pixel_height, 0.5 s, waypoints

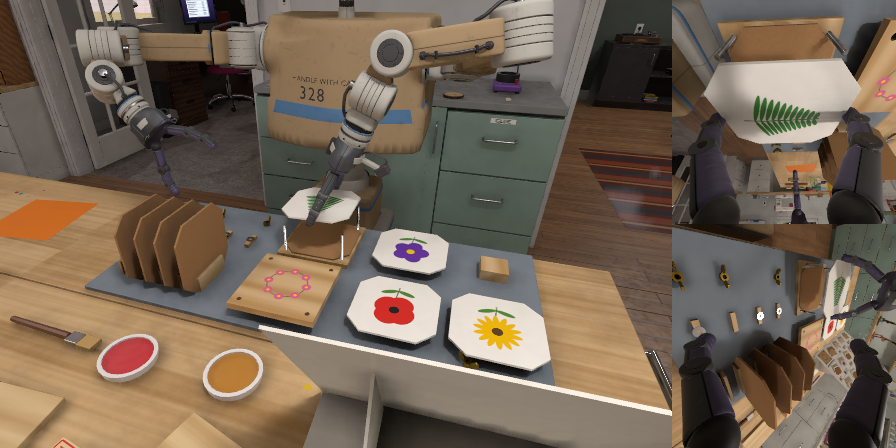R -296 324 783, 68 70 -22, 65 -71 -26, 126, tips 0 -86 139, 0 85 140. L -24 373 730, -37 92 12, -30 0 -95, 126, tips 0 76 145, 0 -77 145. Base. Camera 482, 0 50 87, 100 0 0

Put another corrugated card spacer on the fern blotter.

R139177150433429523500t500500500i500500500 L323202110500500501497t500495502i500508503 B500500500
